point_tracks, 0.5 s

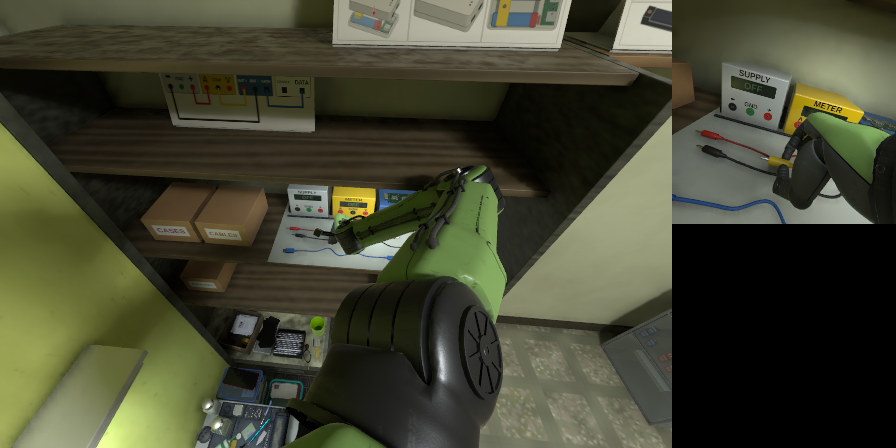R -13 39 858, -31 48 82, 21 -80 55, 1, tips 18 34 106, 19 56 108, 6 45 65, -10 42 58. Base. Head -63 45. Camera 1610, 0 -71 -71
0: (343.0, 216.6, 0.760)
1: (330.3, 237.2, 0.852)
2: (331.7, 231.9, 0.864)
3: (0.018, 0.034, 0.106)
4: (0.019, 0.056, 0.108)
5: (0.006, 0.045, 0.065)
6: (-0.010, 0.042, 0.058)
base: (0.000, 0.000, 0.000)
head: (-1.093, 0.787)

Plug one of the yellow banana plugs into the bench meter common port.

0: (343.4, 207.9, 0.747)
1: (330.1, 222.5, 0.852)
2: (333.2, 218.0, 0.860)
3: (0.018, 0.037, 0.105)
4: (0.020, 0.051, 0.105)
6: (-0.010, 0.042, 0.057)
head: (-1.091, 0.786)
